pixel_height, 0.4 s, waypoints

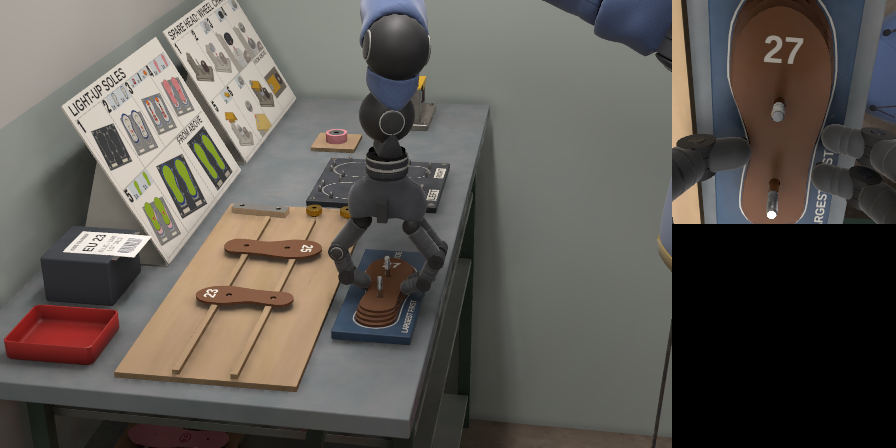R 56 754 1466, -1 100 -1, 98 0 -19, 48, tips 0 -36 162, 15 37 164, -15 32 159. Camera 789, -1 41 91, 100 3 0

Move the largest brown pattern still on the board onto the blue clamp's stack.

R386285035500500499505t500496501i500500500m500502502
